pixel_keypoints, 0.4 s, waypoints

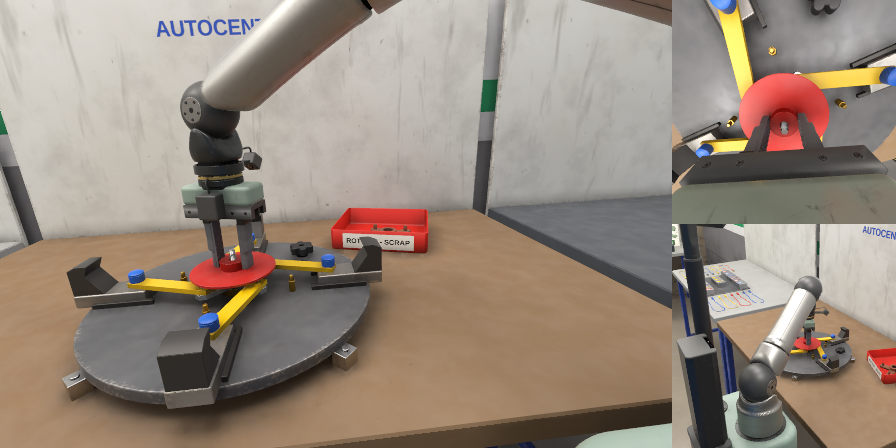R -163 56 520, 4 95 30, 97 3 -24, 39. Camera 287, -5 -95 -30

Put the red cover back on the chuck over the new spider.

R386440502376549505419553496
